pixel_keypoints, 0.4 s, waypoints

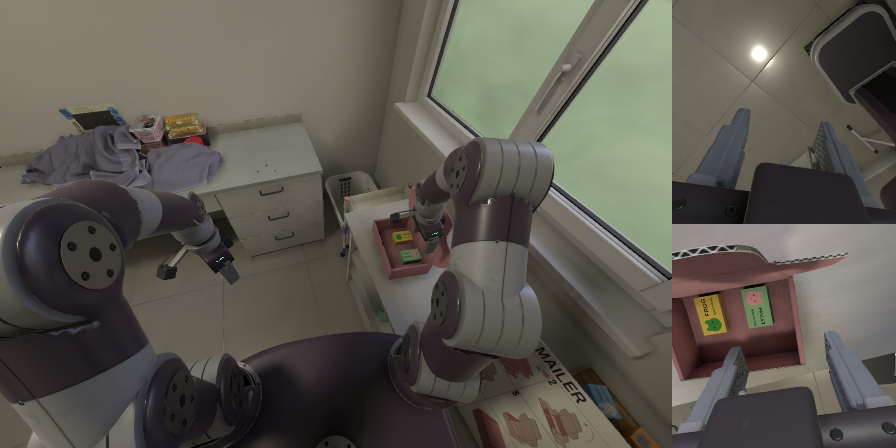R 275 48 744, 21 56 80, 18 78 -60, 71. L -281 116 605, 0 62 78, 74 53 -41, 60. Base. Camera 840, 0 -62 -78

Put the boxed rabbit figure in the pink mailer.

R642523365621534391638582371 L370527499398581500381553500 B500500500
